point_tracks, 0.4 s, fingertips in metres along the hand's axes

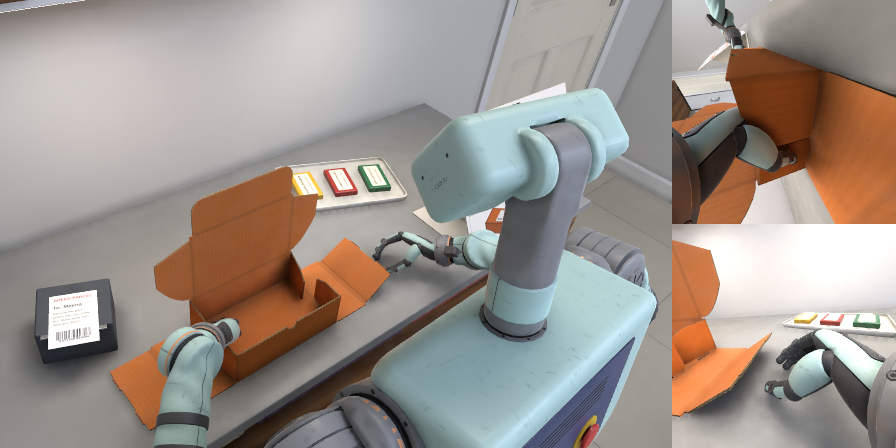R 99 80 1259, -81 58 7, -46 -72 52, 28, tips 13 19 105, 18 59 105, 4 60 105. L -223 195 1052, -54 14 83, -76 35 -55, 0, tips 8 -28 104, 17 -37 103, 3 -38 103. Base. Camera 1669, 10 -77 -63
0: (429.0, 228.2, 1.250)
1: (387.9, 269.7, 1.246)
2: (376.5, 252.7, 1.271)
3 thumb: (0.013, 0.019, 0.105)
4 index: (0.018, 0.059, 0.105)
5 middle: (0.004, 0.060, 0.105)
10: (235.5, 334.5, 0.952)
11: (203.3, 336.1, 1.046)
12: (213.2, 330.9, 1.057)
13 thumb: (0.008, -0.028, 0.104)
14 index: (0.017, -0.037, 0.103)
15 middle: (0.003, -0.038, 0.103)
base: (0.000, 0.000, 0.000)

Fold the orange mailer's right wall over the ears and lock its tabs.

0: (425.9, 230.9, 1.248)
1: (384.9, 272.5, 1.243)
2: (373.4, 255.5, 1.270)
10: (235.7, 336.2, 0.958)
11: (204.0, 337.9, 1.052)
12: (214.1, 332.7, 1.063)
13 thumb: (0.018, -0.065, 0.085)
14 index: (0.015, -0.020, 0.093)
15 middle: (0.005, -0.030, 0.098)
